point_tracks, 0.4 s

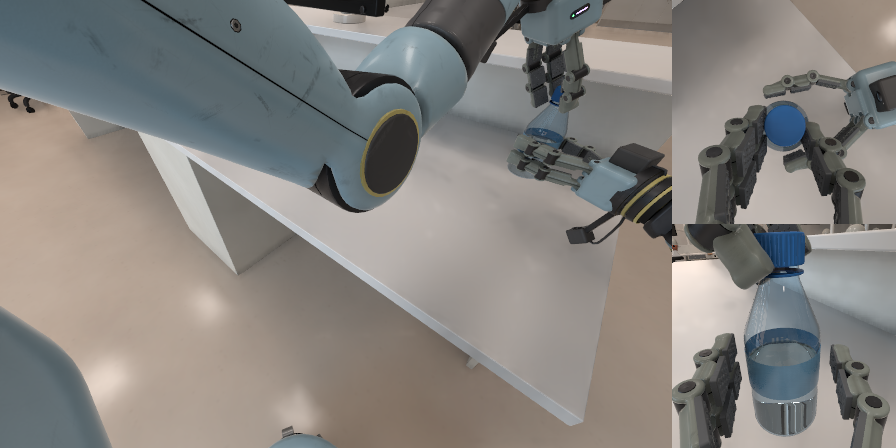R 328 -132 443, -40 -63 67, 92 -28 29, 70. L 321 -181 389, 52 59 63, 9 69 -72, 29. Camera 343, 0 -72 -69
0: (614.1, 181.3, 0.363)
1: (514.7, 148.6, 0.430)
2: (553.0, 137.8, 0.455)
10: (557.1, 8.1, 0.314)
11: (569.1, 104.3, 0.371)
12: (546.2, 92.4, 0.406)

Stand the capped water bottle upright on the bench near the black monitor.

0: (618.0, 183.9, 0.360)
1: (509.5, 152.8, 0.422)
2: (562.4, 137.6, 0.457)
10: (552.9, 7.4, 0.314)
11: (561.8, 101.6, 0.378)
12: (545.1, 93.0, 0.403)
